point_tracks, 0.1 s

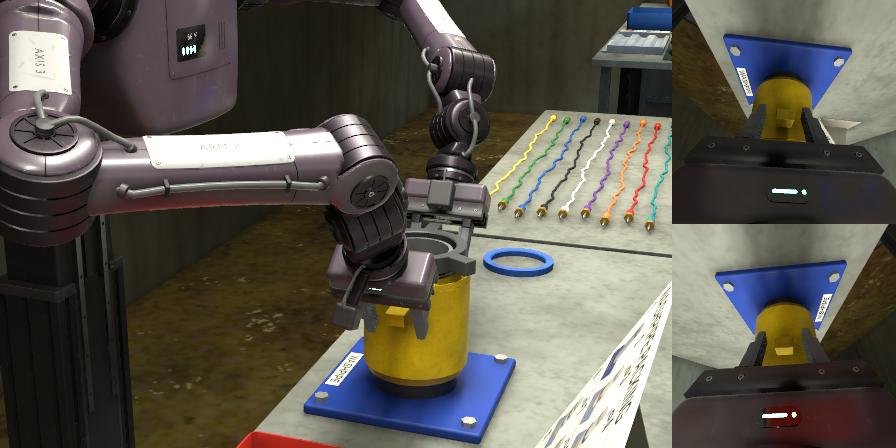R 70 116 1158, 20 62 76, -94 -10 33, 50. L 129 63 1309, -20 94 -27, 94 10 -33, 50. Camera 583, 0 -95 -30
0: (378.2, 262.3, 1.067)
1: (424.3, 326.7, 1.147)
2: (366.9, 318.7, 1.170)
10: (447.9, 185.8, 1.341)
11: (458.8, 273.8, 1.298)
12: (407.4, 267.5, 1.321)

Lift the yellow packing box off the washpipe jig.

0: (378.6, 262.4, 1.067)
1: (424.5, 326.7, 1.147)
2: (366.9, 318.7, 1.169)
10: (447.6, 190.4, 1.343)
11: (458.8, 278.5, 1.299)
12: (407.3, 272.3, 1.322)
